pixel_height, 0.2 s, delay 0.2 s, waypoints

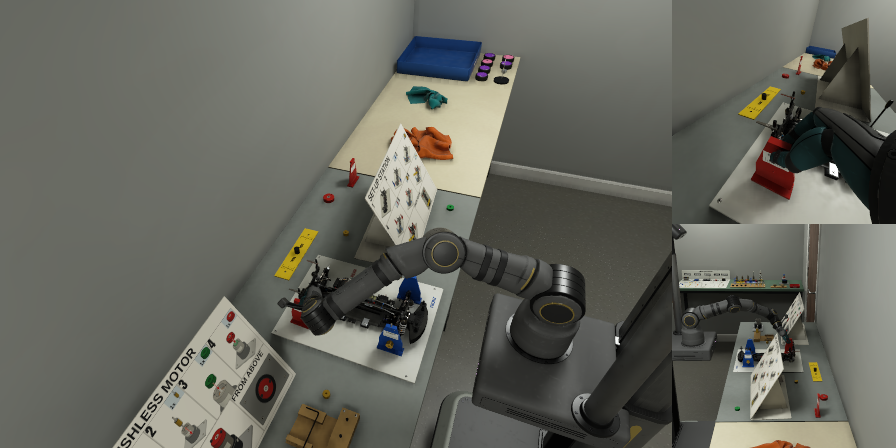R -156 973 729, -54 81 25, 42 0 91, 0, tips 12 31 104, 14 42 105, 3 43 105. Base. Camera 1066, -4 68 73, 100 6 0

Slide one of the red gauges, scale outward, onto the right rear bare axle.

R301301093510500495500t502518493i502486494m500496498 B500499500
